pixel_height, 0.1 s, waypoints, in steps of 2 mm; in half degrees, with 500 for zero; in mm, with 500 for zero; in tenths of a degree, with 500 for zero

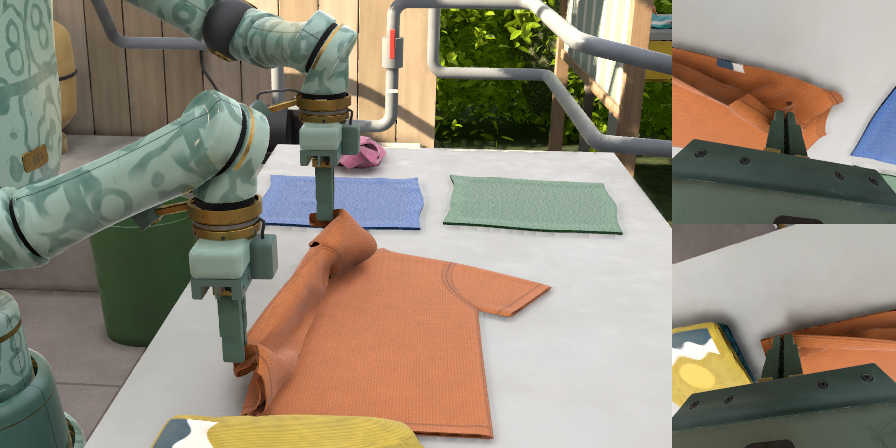R -99 407 802, 3 100 -2, 10 1 99, 3. L -13 370 1122, 1 100 -1, 11 0 99, 3. Base. Camera 1269, 0 33 94, 100 0 0

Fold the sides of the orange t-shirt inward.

R224341434503500528497 L309198457503500528498
